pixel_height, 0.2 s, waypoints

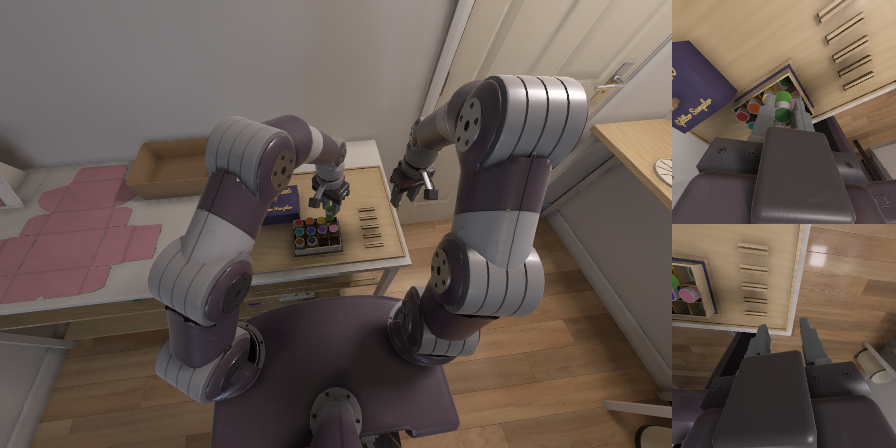R 190 566 423, -1 100 1, 92 0 40, 44. L -15 618 432, 0 100 1, 80 0 -59, 27. Base. Camera 746, 0 86 51, 100 0 0

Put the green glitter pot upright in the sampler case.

R402198180 L332209110501503500496 B500500500
